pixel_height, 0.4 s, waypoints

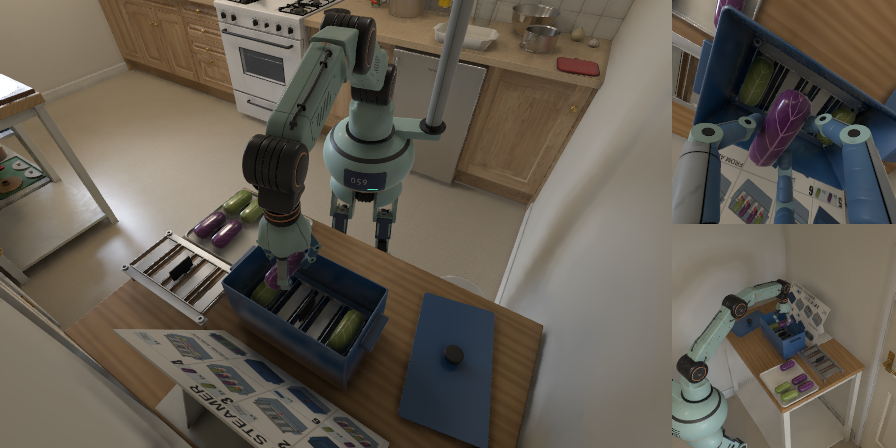R -89 545 400, -3 100 2, 84 3 -54, 46, tips 0 -33 146, 25 16 145, -25 16 146. Base. Camera 750, 0 72 69, 100 0 0

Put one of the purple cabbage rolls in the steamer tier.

R290278166501499499485t500505499i498497499m502497498 B500500500
